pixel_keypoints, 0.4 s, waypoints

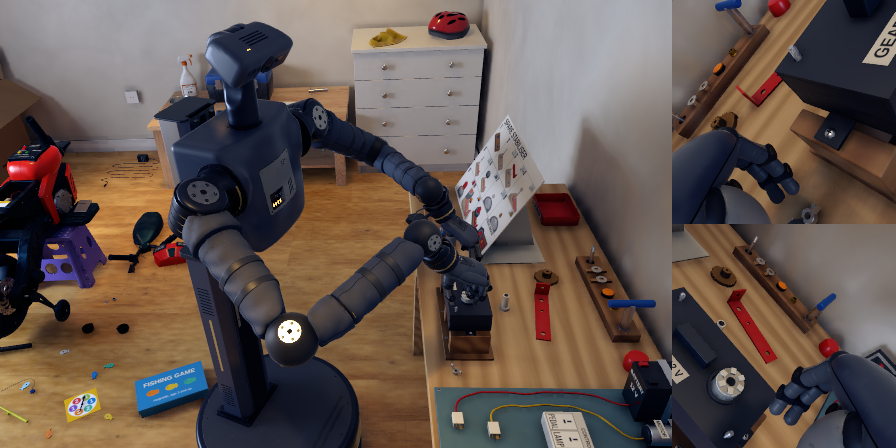R 276 161 1201, 6 82 56, 97 -18 15, 29, tips 15 24 124, 24 68 126, 6 68 126, -10 41 66, -22 39 59. L 335 107 1504, 5 83 56, -87 -24 44, 19, tips 15 -31 123, 24 -64 125, 6 -66 124, -10 -40 66, -21 -39 59. Base. Camera 990, -6 -83 -56

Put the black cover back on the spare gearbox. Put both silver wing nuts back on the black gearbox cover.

R627594490614662488632653493t500502500i500498500m500498500r500500500l500500500 L626503500614554501631560499t499504501i500497500m500499500r500500501l500500499 B500500500
